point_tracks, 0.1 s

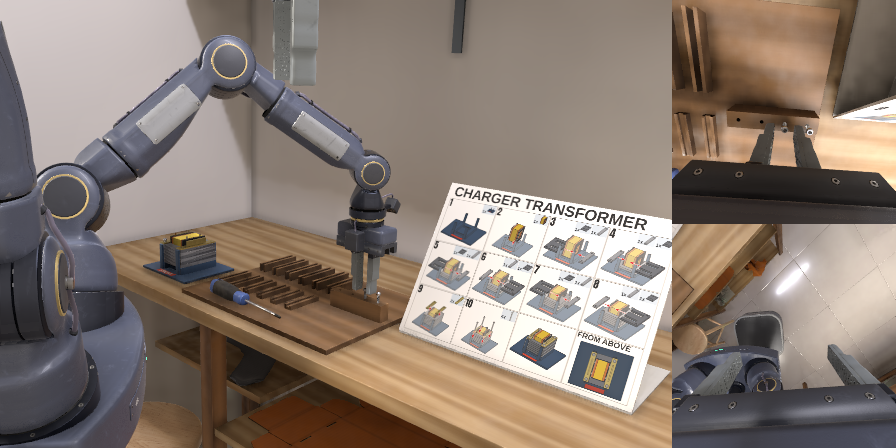R -39 -141 598, -3 97 25, 20 25 -95, 110. L 55 117 1262, -3 97 24, 74 19 -65, 24. Base. Camera 493, 3 -97 -25
0: (293.9, -74.7, 0.568)
1: (282.5, 66.5, 0.659)
2: (302.9, 70.0, 0.536)
10: (366.1, 223.5, 1.233)
11: (372.4, 287.1, 1.248)
12: (354.7, 281.5, 1.276)
base: (0.000, 0.000, 0.000)

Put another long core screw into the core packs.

10: (366.0, 223.4, 1.233)
11: (367.4, 285.4, 1.256)
12: (359.4, 282.9, 1.268)
